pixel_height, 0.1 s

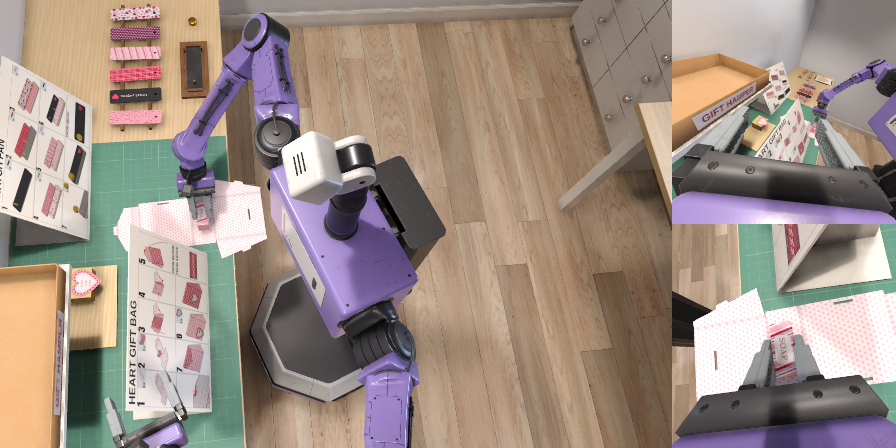R -230 1589 626, 9 84 -54, -99 0 -17, 29. L -255 1178 110, -45 26 85, 88 0 47, 94. Base. Camera 1638, 8 93 35, 100 -9 0

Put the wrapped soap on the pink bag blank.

R201212044500500500490 L138391461 B500500500
